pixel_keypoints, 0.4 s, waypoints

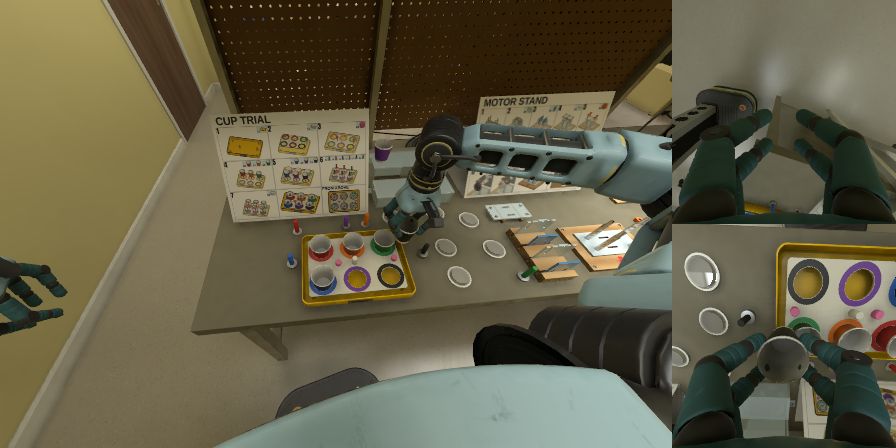R 167 3 547, 0 60 80, -99 11 -8, 33, tips 19 -26 130, 19 23 131, -19 24 130, -19 -24 131. L -510 143 402, 0 61 79, -47 -70 54, 24, tips 19 20 131, 19 -20 131, -19 -20 131, -19 20 131. Base. Head -18 52. Camera 566, 0 -61 -79

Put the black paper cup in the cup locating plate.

R574506446568551453551555454t500504499i500493498m500494498r500506499 L129577501210605500205638500m500500500r500500500 B500500500
